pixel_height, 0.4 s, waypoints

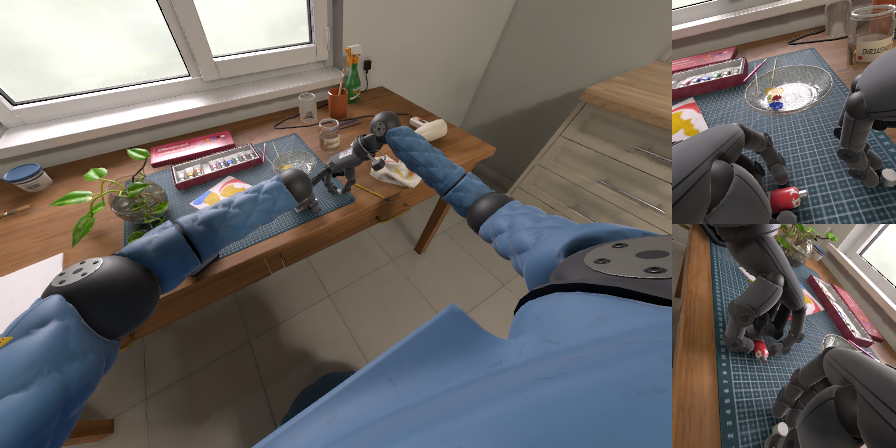R 10 459 506, 0 100 -1, -98 0 18, 15, tips 17 31 123, 25 62 124, 6 63 124, -13 42 60. L -75 475 459, 34 92 20, 67 -9 -73, 13, tips 18 -25 108, 26 -67 109, 6 -44 71, -13 -40 63. Camera 478, 0 78 63, 100 0 0

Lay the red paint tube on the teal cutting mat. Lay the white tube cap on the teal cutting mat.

R338187026500500500532t500479500i501515500m500514500r500499506 L309202010500500500513t500510501i501489500m500500504r500500503
